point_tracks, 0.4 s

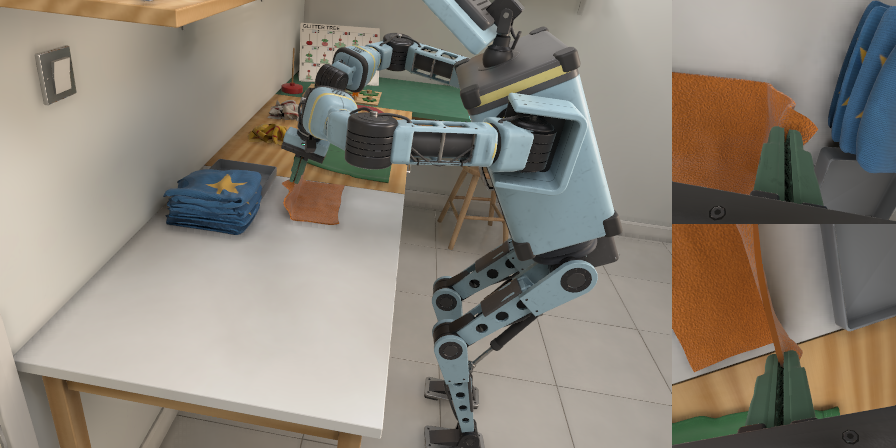R -75 -231 1554, -31 81 50, -94 -35 -1, 3. L -107 -122 1376, -31 81 49, -94 -35 -2, 2. Base. Camera 691, 9 -87 -49
0: (321.6, 108.1, 1.494)
1: (313.2, 146.6, 1.554)
2: (306.0, 143.9, 1.553)
10: (307.6, 135.8, 1.317)
11: (290.5, 175.1, 1.376)
12: (298.5, 178.1, 1.376)
base: (0.000, 0.000, 0.000)

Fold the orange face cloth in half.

0: (346.3, 119.4, 1.505)
1: (328.2, 153.7, 1.564)
2: (322.5, 150.1, 1.562)
10: (334.3, 148.3, 1.322)
11: (307.8, 182.0, 1.378)
12: (314.2, 186.0, 1.380)
